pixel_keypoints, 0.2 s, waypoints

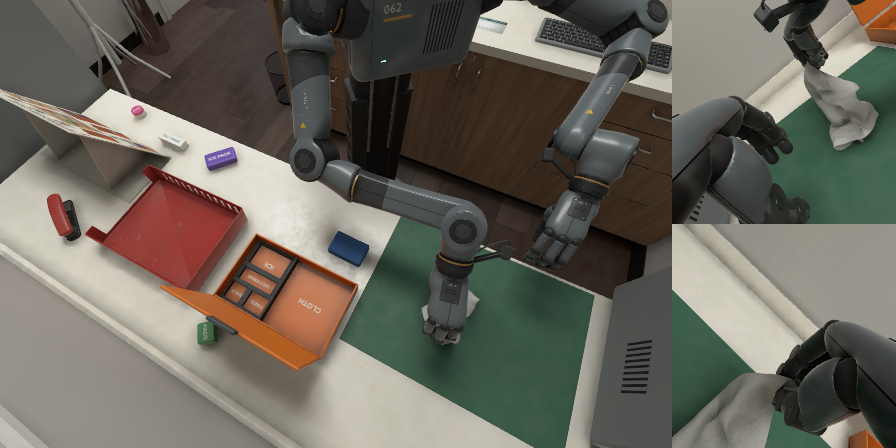R 217 205 652, 2 60 80, -26 78 -57, 0, tips 18 47 119, 25 61 125, 6 59 124, -13 54 121. L 432 50 692, -8 63 77, 48 -66 58, 47, tips 17 -15 123, 26 -78 125, 6 -78 124, -15 -78 121. Base. Camera 800, -5 -45 -89

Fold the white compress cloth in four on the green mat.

R607625523594648522592662523t504522488i498478491m500490495r500500500 L733478500699515503696551497t500500501i500500500m500500500r500500500 B500500500
